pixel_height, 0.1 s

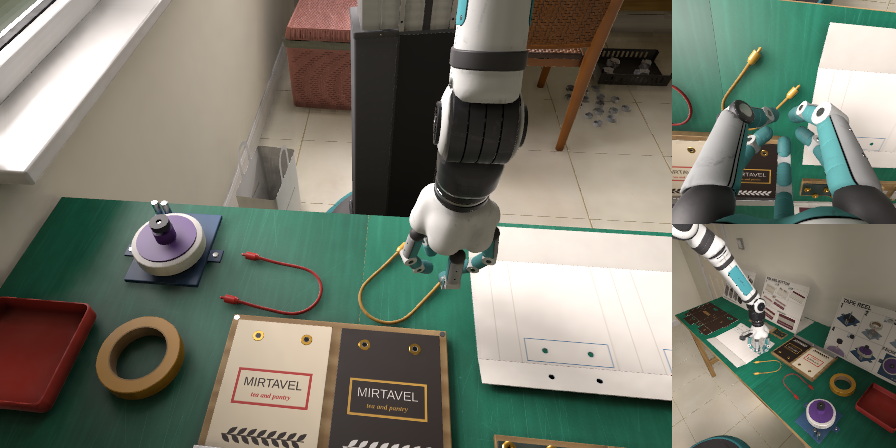R 130 527 386, 2 99 11, 56 7 -83, 30, tips 0 -23 146, 22 -7 146, 14 18 146, -13 18 146, -22 -7 146. Base. Camera 615, -3 76 65, 100 3 0

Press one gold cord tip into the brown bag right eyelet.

R446268074500512493501t500501500i500500500m500500500r500500500l500500500 B500500500
